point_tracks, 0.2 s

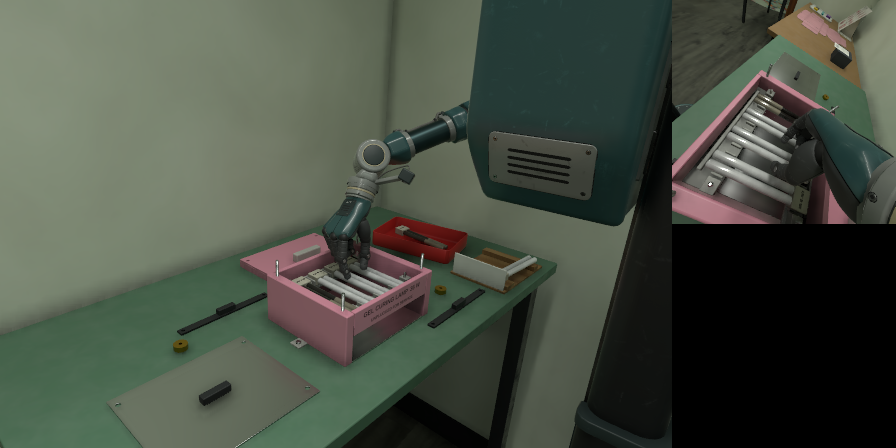R 38 88 949, 15 95 29, -69 31 -65, 19, tips 15 23 125, 15 71 126, 7 44 66, -10 40 59, -21 39 54. Camera 1322, 3 -93 -36
0: (345.7, 209.5, 0.914)
1: (360.7, 263.6, 0.961)
2: (347.6, 270.8, 0.936)
3: (0.015, 0.023, 0.125)
4: (0.015, 0.071, 0.126)
5: (0.007, 0.044, 0.066)
6: (-0.010, 0.040, 0.059)
7: (-0.021, 0.039, 0.054)

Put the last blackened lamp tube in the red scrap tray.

0: (345.9, 201.0, 0.908)
1: (361.2, 255.8, 0.956)
2: (347.7, 263.0, 0.930)
4: (0.015, 0.070, 0.126)
5: (0.006, 0.044, 0.072)
6: (-0.010, 0.041, 0.063)
7: (-0.021, 0.040, 0.057)
